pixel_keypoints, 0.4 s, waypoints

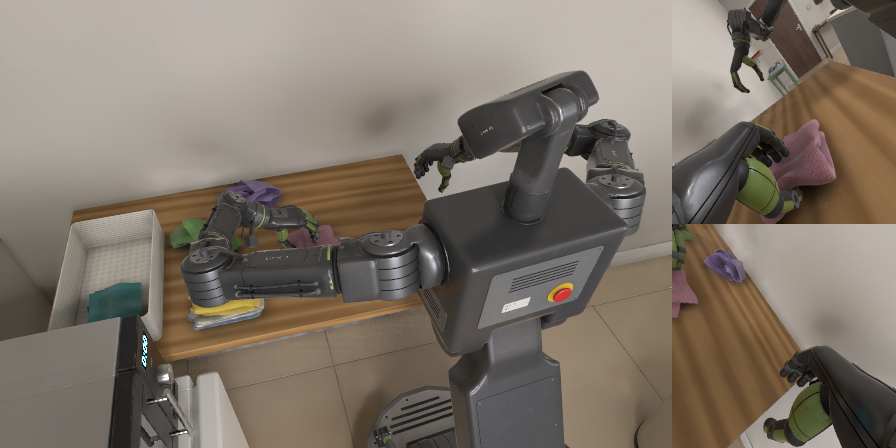R 253 -116 1300, -2 66 75, -68 -56 47, 58, tips 15 11 124, 21 83 125, 4 83 126, -12 84 121, -28 85 109. L -84 49 1263, 31 61 73, -90 44 2, 44, tips 15 -17 124, 21 -76 125, 4 -76 126, -13 -77 122, -28 -79 109. Base. Camera 1863, -3 -71 -71

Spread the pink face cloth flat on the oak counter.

R601382500605446498581422501t500500500i500500500m500500500r500500500l500501501 L459457482457515478477504487t500499500i500499500m500499500r500500500l500499501 B500500500
